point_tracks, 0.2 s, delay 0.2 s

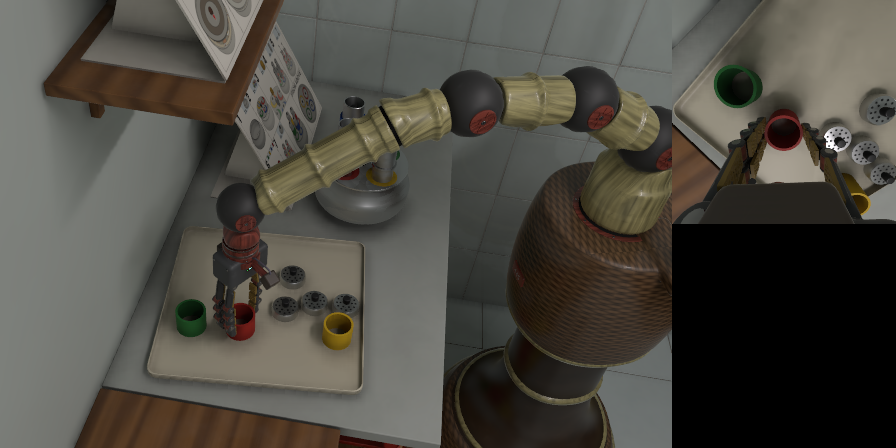R -184 171 1413, -9 72 69, 67 -46 57, 56. Camera 1168, 9 -72 -69
0: (239.4, 270.3, 1.330)
1: (224.1, 322.9, 1.391)
2: (253.7, 301.9, 1.434)

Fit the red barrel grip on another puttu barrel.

0: (239.2, 268.1, 1.326)
1: (225.7, 319.7, 1.390)
2: (251.9, 301.1, 1.428)
